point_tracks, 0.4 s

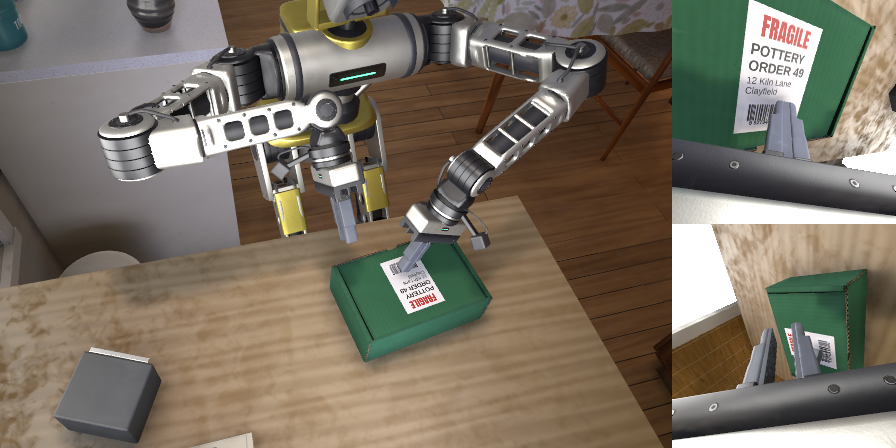R 20 16 926, 22 95 24, -32 -17 93, 18. L 129 73 1010, -45 75 48, -77 -6 -63, 0. Base. Camera 952, 6 -59 -81
0: (331.4, 163.4, 0.897)
1: (350.8, 234.7, 0.908)
2: (343.2, 230.6, 0.944)
10: (440.5, 213.2, 0.952)
11: (401.2, 262.8, 1.003)
12: (408.8, 263.0, 1.016)
base: (0.000, 0.000, 0.000)

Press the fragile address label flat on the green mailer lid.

0: (331.9, 163.9, 0.897)
1: (351.3, 235.3, 0.908)
2: (343.6, 231.2, 0.943)
10: (439.3, 216.1, 0.960)
11: (400.2, 265.0, 1.011)
12: (407.8, 265.1, 1.024)
